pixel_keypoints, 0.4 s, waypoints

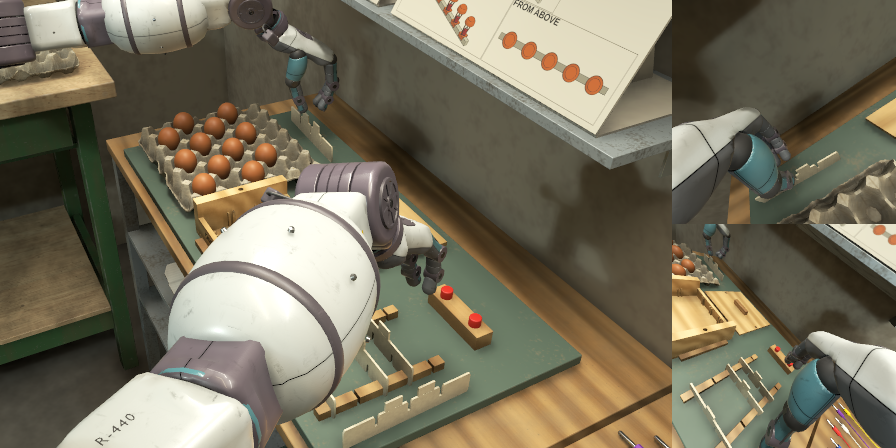R 65 102 936, -1 81 58, 63 -45 64, 119, tips 21 -14 152, 30 130 154, 6 130 155. L -49 -247 1526, -1 81 58, -89 25 -37, 19, tips 21 -38 153, 30 -78 154, 6 -78 154. Base. Camera 801, 2 -81 -58

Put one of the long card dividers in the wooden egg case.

R556504500t500500500i500500500 L475247508468332508482328506t500494500i500504500m500505500 B500500500
